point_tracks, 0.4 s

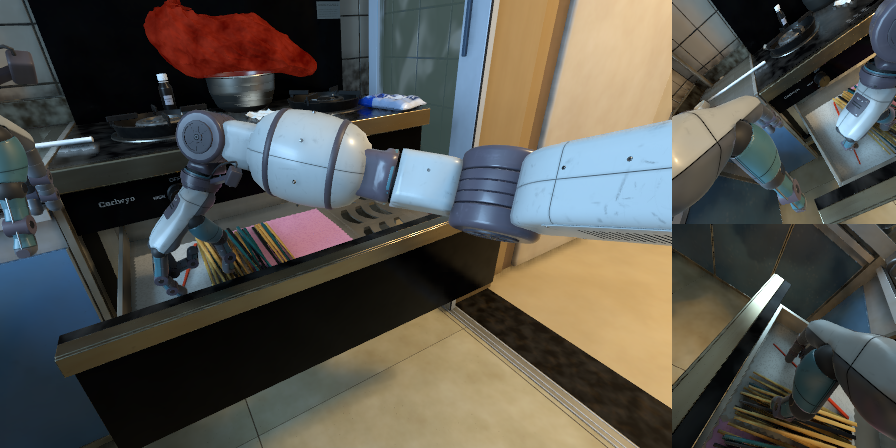R -240 98 635, 23 81 54, -86 43 -27, 44, tips 19 14 151, 22 102 152, 9 54 93. L -399 -6 464, 5 88 47, 48 39 -79, 119, tips 21 13 152, 30 -130 154, 6 -130 154. Camera 403, -5 -88 -47
0: (171.3, 223.4, 0.570)
1: (219.8, 268.7, 0.644)
2: (185.8, 285.1, 0.626)
3: (0.019, 0.014, 0.151)
4: (0.022, 0.102, 0.152)
5: (0.009, 0.054, 0.093)
10: (-11.5, 127.5, 0.407)
11: (23.2, 241.5, 0.409)
12: (44.3, 200.8, 0.518)
13: (0.021, 0.013, 0.152)
14: (0.030, -0.130, 0.154)
15: (0.006, -0.130, 0.154)

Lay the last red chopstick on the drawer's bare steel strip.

0: (169.6, 218.8, 0.569)
1: (215.6, 266.5, 0.640)
2: (186.1, 279.9, 0.626)
3: (0.023, 0.021, 0.138)
4: (0.024, 0.094, 0.137)
